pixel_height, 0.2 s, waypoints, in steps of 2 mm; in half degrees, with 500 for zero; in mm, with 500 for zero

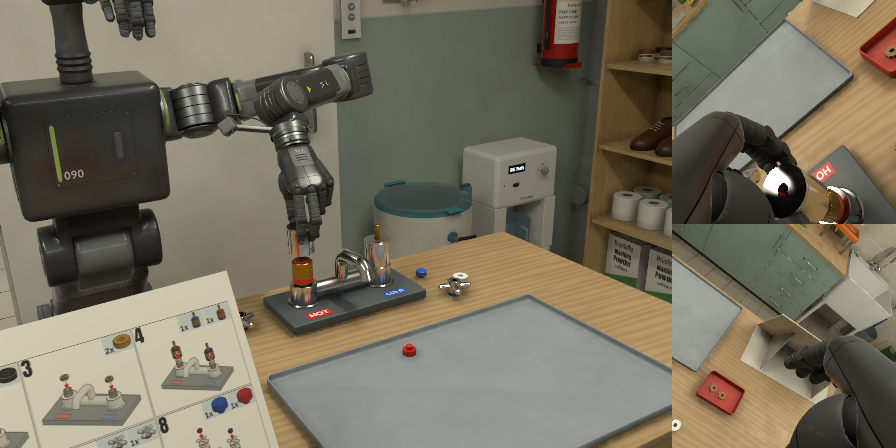R -282 62 1002, 0 100 0, 47 0 -88, 96, tips 15 -12 123, 21 106 124, 4 106 125, -13 107 122, -28 104 102. L -74 401 1076, 0 100 1, -40 -1 92, 37, tips 14 -20 124, 24 -72 126, 6 -71 125, -10 -43 56, -22 -42 51. Camera 1402, -1 34 94, 100 4 0

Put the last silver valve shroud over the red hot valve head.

R135026670500500500500 L300242489499500500485t501479495i499513497m501510497r500500500l500500500
